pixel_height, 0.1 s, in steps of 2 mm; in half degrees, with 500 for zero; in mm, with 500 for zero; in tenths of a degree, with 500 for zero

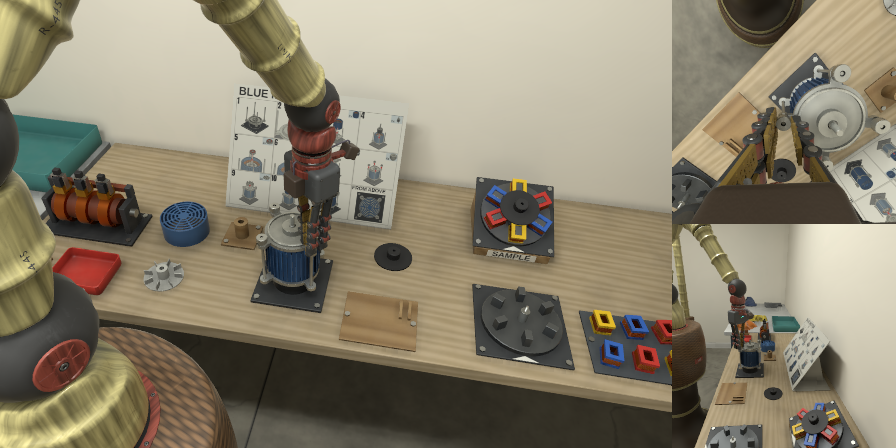R -21 634 673, 0 100 1, -65 -1 76, 18. Base. Camera 1614, 3 66 75, 100 -4 0

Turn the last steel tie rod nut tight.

R311238490500502500489 B500500500
